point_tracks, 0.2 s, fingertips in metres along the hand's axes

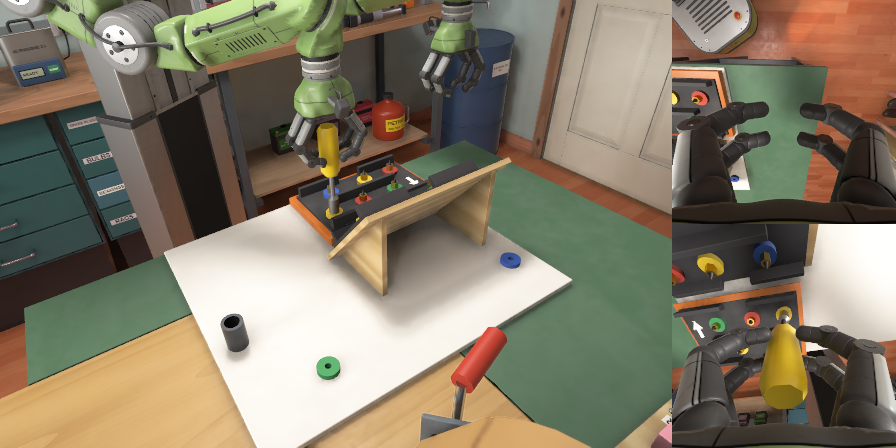R -11 -111 803, 7 81 59, -92 29 -28, 23, tips 18 -20 131, 18 20 131, -18 20 131, -18 -20 131. L 248 -282 993, 7 81 58, 86 -35 38, 30, tips 18 23 131, 18 -23 131, -18 -22 130, -18 23 131. Base. Camera 529, -7 -81 -59
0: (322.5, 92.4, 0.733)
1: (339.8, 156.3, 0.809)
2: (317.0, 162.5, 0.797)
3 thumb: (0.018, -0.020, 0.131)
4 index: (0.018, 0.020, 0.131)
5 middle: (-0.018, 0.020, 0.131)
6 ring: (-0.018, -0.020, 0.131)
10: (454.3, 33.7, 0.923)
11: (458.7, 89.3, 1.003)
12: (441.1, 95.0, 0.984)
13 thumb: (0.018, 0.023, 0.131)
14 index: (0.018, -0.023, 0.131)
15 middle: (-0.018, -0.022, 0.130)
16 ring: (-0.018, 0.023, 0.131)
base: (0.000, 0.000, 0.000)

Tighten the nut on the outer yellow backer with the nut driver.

0: (322.5, 92.9, 0.733)
1: (337.5, 157.4, 0.809)
2: (319.6, 162.3, 0.799)
3 thumb: (0.018, -0.015, 0.131)
4 index: (0.018, 0.014, 0.131)
5 middle: (-0.018, 0.014, 0.131)
6 ring: (-0.018, -0.015, 0.131)
10: (454.3, 33.7, 0.923)
11: (458.8, 89.3, 1.003)
12: (441.1, 94.9, 0.984)
15 middle: (-0.018, -0.023, 0.131)
